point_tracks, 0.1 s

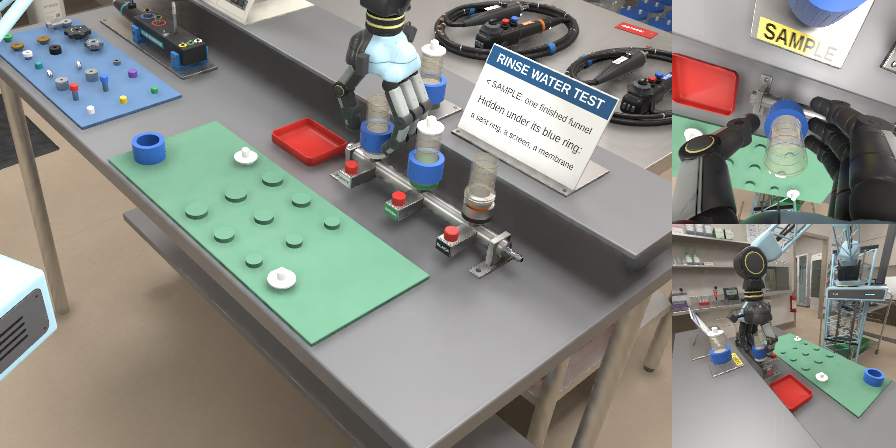R 68 -162 1318, -4 80 60, 82 37 -44, 65, tips 0 -45 176, 30 42 178, 0 43 178, -30 42 178. Camera 1626, 4 -80 -60
0: (380.6, 60.7, 1.246)
1: (354.4, 118.5, 1.337)
2: (396.8, 134.6, 1.299)
3: (0.000, -0.045, 0.176)
4: (0.030, 0.042, 0.178)
5: (0.000, 0.043, 0.178)
6: (-0.030, 0.042, 0.178)

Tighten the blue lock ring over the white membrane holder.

0: (380.5, 61.0, 1.245)
1: (350.1, 123.6, 1.322)
2: (400.0, 130.1, 1.312)
6: (-0.030, 0.043, 0.178)
